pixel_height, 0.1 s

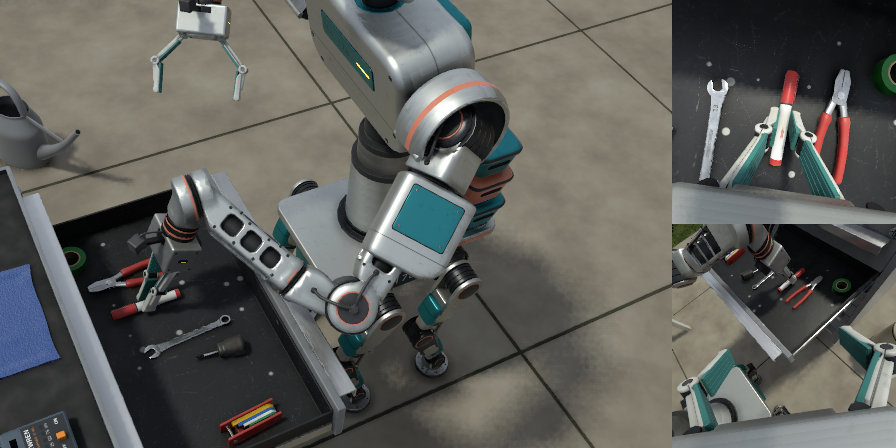R -191 1143 1326, -5 73 -68, -100 1 8, 144. L -260 1371 998, -36 91 -19, -46 0 89, 16. Camera 1398, 6 75 66, 100 -7 0

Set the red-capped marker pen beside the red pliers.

R196096255 L147298024500500500523
